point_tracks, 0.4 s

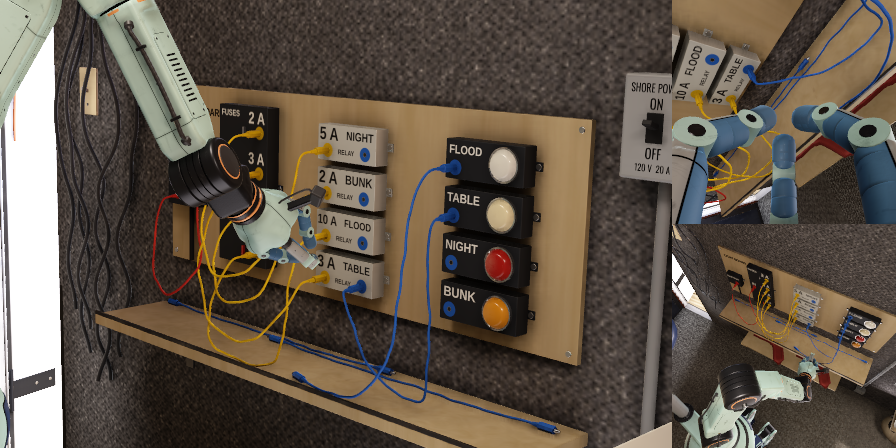R -46 41 1629, 49 43 76, -35 89 -28, 14, tips 0 -15 146, 13 8 146, -13 8 146. Base. Camera 583, 2 -98 -18
0: (259.3, 215.3, 1.538)
1: (307.8, 240.2, 1.634)
2: (299.3, 261.3, 1.624)
3: (0.000, -0.015, 0.146)
4: (0.013, 0.008, 0.146)
5: (-0.013, 0.008, 0.146)
base: (0.000, 0.000, 0.000)

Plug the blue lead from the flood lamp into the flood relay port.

0: (266.1, 270.4, 1.572)
1: (289.7, 294.7, 1.682)
2: (283.8, 315.5, 1.668)
5: (-0.014, 0.008, 0.146)
